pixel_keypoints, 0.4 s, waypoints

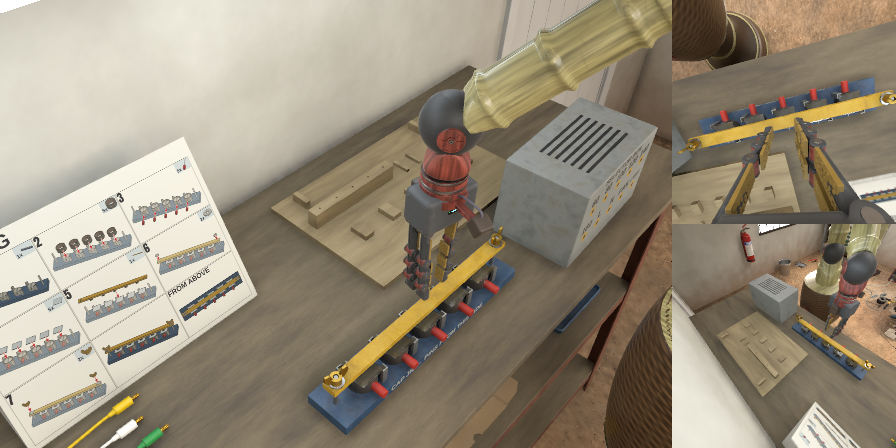R 143 79 1029, 0 74 67, -82 38 -42, 34. Base. Camera 1740, 0 -74 -67

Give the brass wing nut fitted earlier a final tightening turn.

R557537447555605459549646441 B500500500
